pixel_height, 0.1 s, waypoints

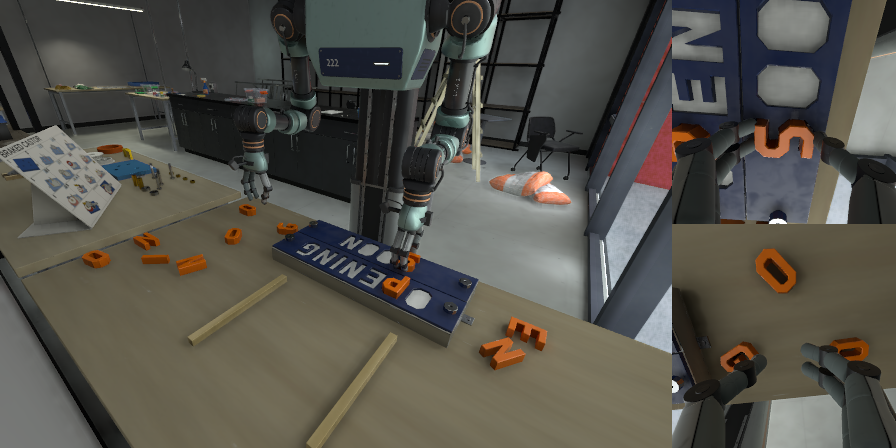R -234 373 882, 0 100 0, -76 0 65, 37, tips 0 -27 145, 12 26 146, -12 27 146. L 186 415 623, 0 100 -1, 58 1 81, 58, tips 0 39 145, 12 -37 146, -12 -37 146. Base. Camera 479, 1 46 89, 100 -3 0

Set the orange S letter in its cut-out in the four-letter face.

R242200106501513501492t500503500i500497500m500496500 L406257062501500500487t500501500i500499500m500499500 B500500500
